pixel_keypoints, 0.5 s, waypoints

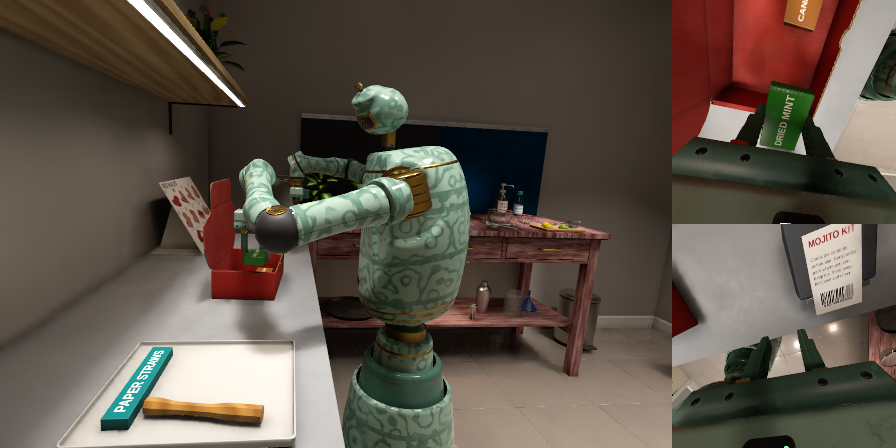R -153 -22 1467, -7 99 16, -3 -16 99, 37. L -212 84 1020, -5 98 17, 100 4 5, 49. Base. Camera 384, 5 -98 -17

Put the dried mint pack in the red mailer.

R461443500 L423504561433566559411566560 B500500500
